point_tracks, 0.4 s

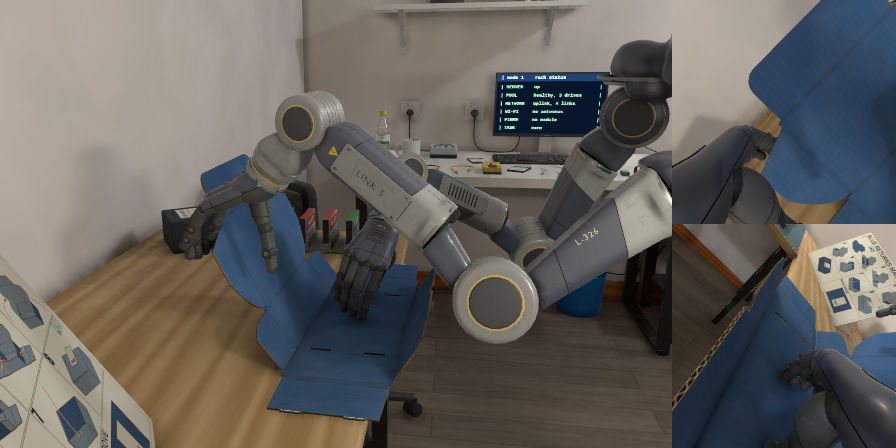R 55 134 1069, -21 93 31, -33 23 -91, 71, tips 9 5 124, 20 91 125, 4 91 125, -12 92 122, -28 93 107. L -140 45 878, -6 95 31, 90 19 -39, 96, tips 15 11 123, 21 -105 125, 4 -104 126, -13 -105 122, -28 -103 103. Base. Camera 1238, -1 -96 -27
0: (383.3, 236.6, 1.032)
1: (374.3, 292.3, 1.111)
2: (359.1, 310.8, 1.028)
3: (0.009, 0.005, 0.124)
4: (0.020, 0.091, 0.125)
5: (0.004, 0.091, 0.125)
6: (-0.012, 0.092, 0.122)
7: (-0.028, 0.093, 0.107)
10: (236.5, 171.9, 0.840)
11: (270.9, 264.1, 0.855)
12: (201.5, 246.8, 0.900)
13: (0.015, 0.011, 0.123)
14: (0.021, -0.105, 0.125)
15: (0.004, -0.104, 0.126)
16: (-0.013, -0.105, 0.122)
17: (-0.028, -0.103, 0.103)
base: (0.000, 0.000, 0.000)

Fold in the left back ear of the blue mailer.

0: (367.2, 239.6, 1.039)
1: (375.4, 296.5, 1.114)
2: (357.5, 317.1, 1.031)
3: (0.015, 0.003, 0.124)
4: (0.021, 0.091, 0.125)
5: (0.004, 0.092, 0.125)
10: (219.8, 219.9, 0.777)
11: (268.2, 308.0, 0.816)
12: (191.1, 291.6, 0.852)
14: (0.022, -0.105, 0.125)
15: (0.004, -0.105, 0.126)
